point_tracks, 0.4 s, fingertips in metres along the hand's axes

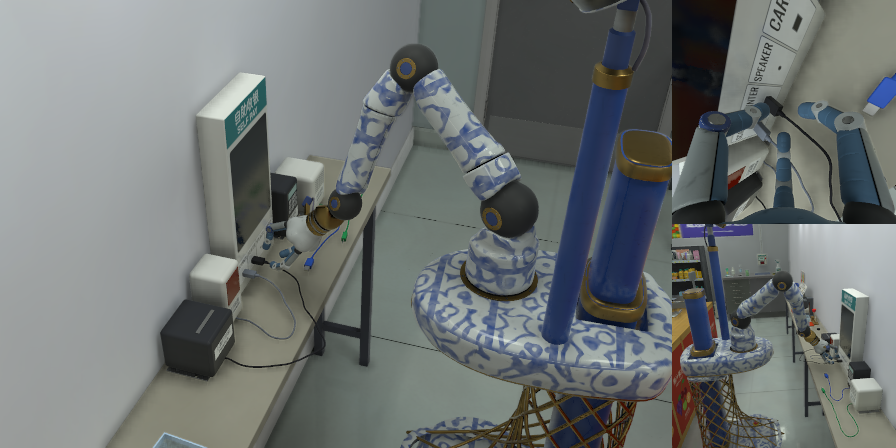R -142 71 1855, -64 46 61, 65 75 13, 38, tips 0 -27 147, 24 13 147, -23 13 146. Base. Camera 1977, 0 -82 -57
0: (306.5, 230.0, 1.781)
1: (266.6, 244.0, 1.851)
2: (283.0, 262.3, 1.858)
3 thumb: (0.000, -0.027, 0.147)
4 index: (0.024, 0.013, 0.147)
5 middle: (-0.023, 0.013, 0.146)
base: (0.000, 0.000, 0.000)

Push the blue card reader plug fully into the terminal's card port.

0: (308.0, 224.3, 1.780)
1: (273.2, 237.8, 1.864)
2: (286.3, 258.8, 1.856)
3 thumb: (0.000, -0.028, 0.147)
4 index: (0.024, 0.014, 0.147)
5 middle: (-0.024, 0.014, 0.146)
